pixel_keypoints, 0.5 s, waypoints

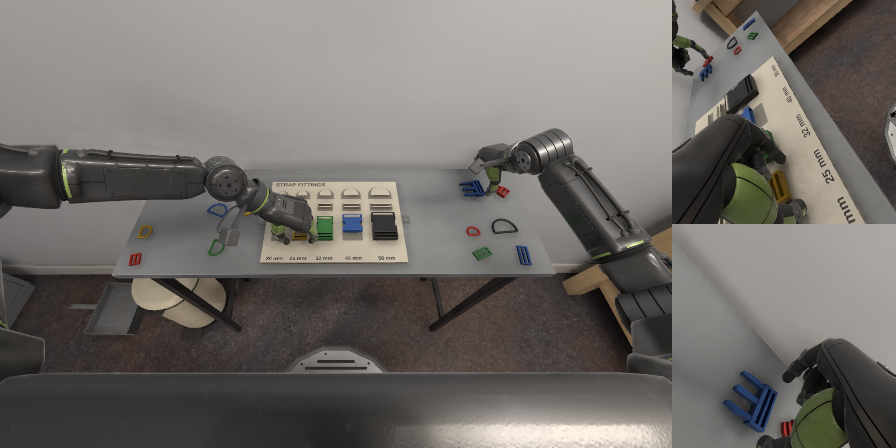R 383 -113 701, 20 51 84, -10 -84 54, 40, tips 15 9 124, 15 85 125, 7 44 74, -10 40 66, -21 39 59. L -88 38 620, -1 53 84, -100 1 -2, 25, tips 15 -21 124, 13 -78 125, 6 -43 74, -10 -40 66, -22 -39 60. Base. Head 0 57. Camera 569, 0 -54 -84

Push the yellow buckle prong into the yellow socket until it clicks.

R659382501651449498640419504t500500500i500500500m500500500r500500500l500500500 L456468516455514514470514513t500494500i502511500m500500499l500500500 B500500500
